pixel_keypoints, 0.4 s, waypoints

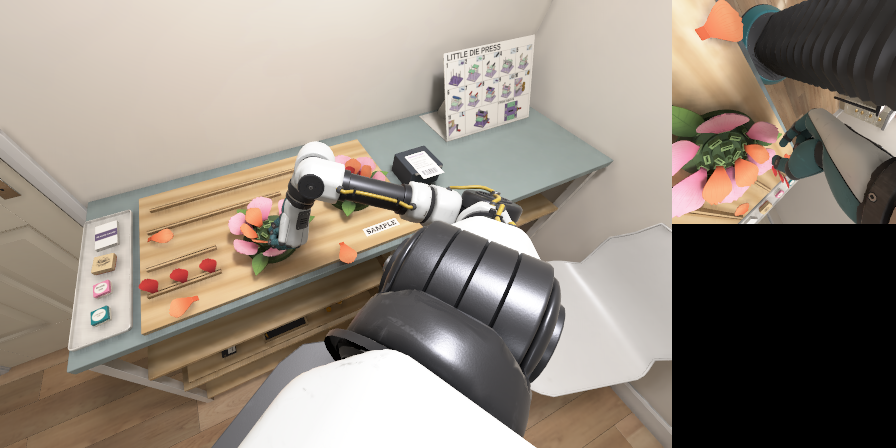R -145 28 670, -74 22 63, 28 96 -1, 6, tips 16 32 125, 15 63 126, 7 43 69, -10 41 61, -22 40 55. Base. Head -53 53. Camera 691, 0 -60 -80

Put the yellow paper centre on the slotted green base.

R454497483432495519431516511t499499500i500499500m500500505r500500503l501500503 B500500500
